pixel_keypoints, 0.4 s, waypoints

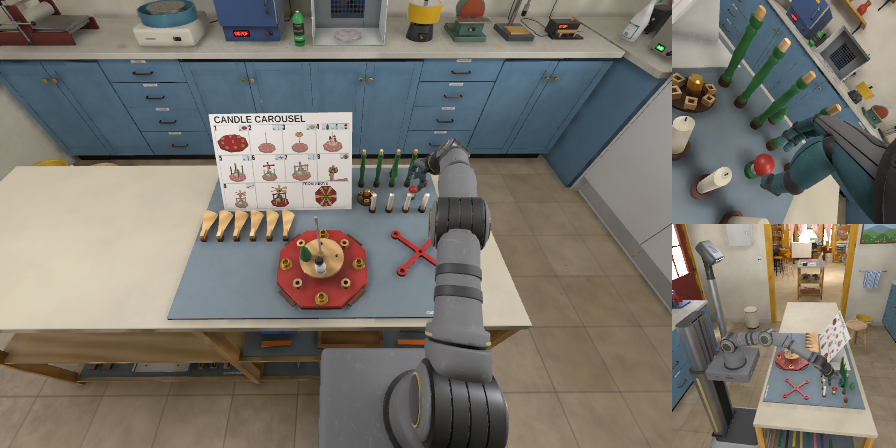R 261 -137 922, -1 63 78, -18 -77 61, 43, tips 12 12 105, 20 67 105, 6 67 106. Base. Head 0 52. Camera 721, 0 -62 -78

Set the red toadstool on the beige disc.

R585403531580457526572435531t500501500i500499500m500499500 B500500500 E500500
